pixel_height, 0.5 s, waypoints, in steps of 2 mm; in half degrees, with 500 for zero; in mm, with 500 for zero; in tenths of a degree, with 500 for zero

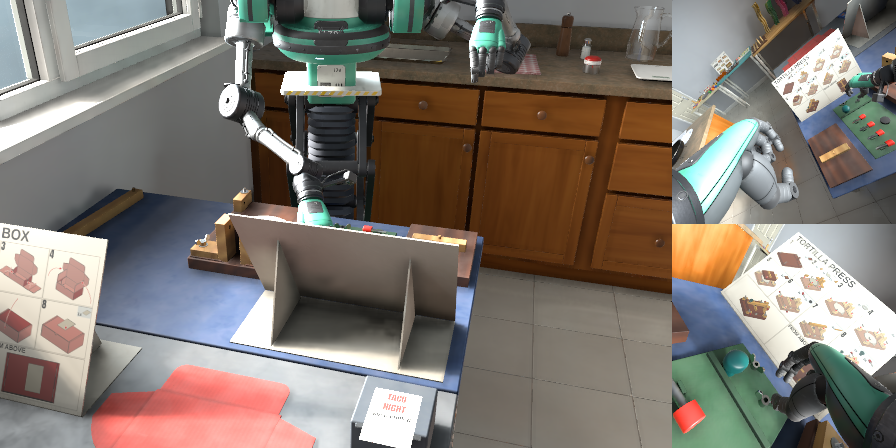R -24 737 1237, 5 96 -26, 19 -27 -94, 23, tips 15 27 124, 24 65 126, 6 65 125, -10 40 66, -21 39 59. L 317 383 1431, 0 100 0, 22 0 97, 15, tips 18 -26 107, 17 -68 108, 6 -43 74, -10 -40 66, -21 -40 59. Base. Camera 1542, 0 46 89, 100 0 0

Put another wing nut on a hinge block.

R322259399531499506499t500501500i500500499m500500500r500500500l500500500 L474081579t500500500i500500500m500500500r499500500l500500499 B500500500
